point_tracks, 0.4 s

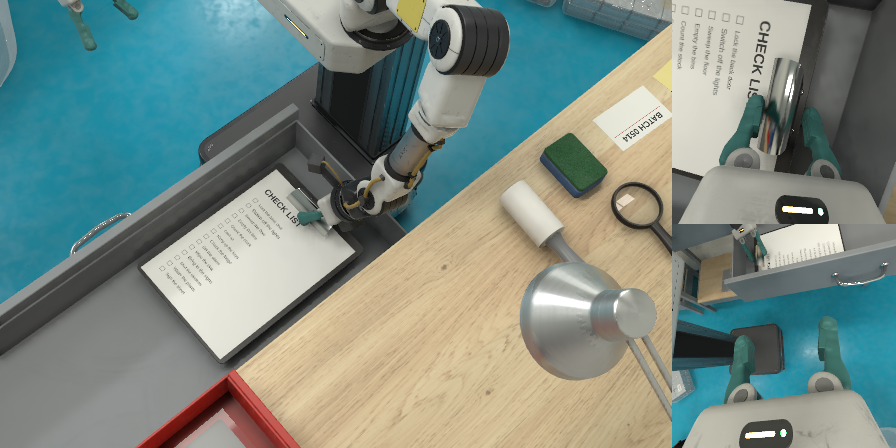R -360 -313 1453, 52 76 40, -68 65 -36, 72. L -32 -23 1588, -54 14 83, 71 -45 54, 42. Camera 2180, 7 -44 -90
0: (61.5, -38.8, 1.405)
1: (131.1, 10.7, 1.469)
2: (87.0, 43.5, 1.437)
10: (355.1, 198.4, 1.488)
11: (329.1, 201.8, 1.605)
12: (303.4, 217.6, 1.571)

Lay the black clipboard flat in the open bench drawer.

0: (61.5, -38.7, 1.405)
1: (131.1, 10.8, 1.470)
2: (87.0, 43.6, 1.437)
10: (348.4, 197.1, 1.496)
11: (322.7, 201.2, 1.611)
12: (300.7, 214.6, 1.584)
